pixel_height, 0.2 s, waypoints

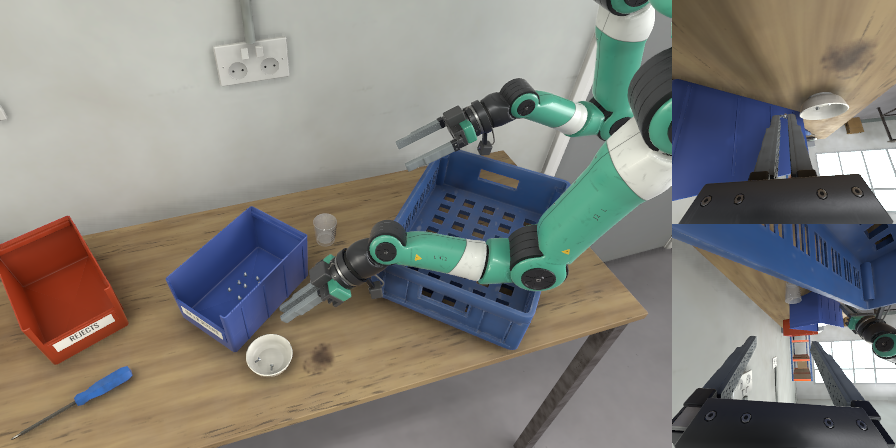R 146 627 813, -88 44 -16, 11 -13 -99, 80. L -94 773 521, -73 67 -12, 16 0 -99, 10. Base. Camera 825, 0 72 70, 100 0 0

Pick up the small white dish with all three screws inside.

L282324052500502500490 B500500500
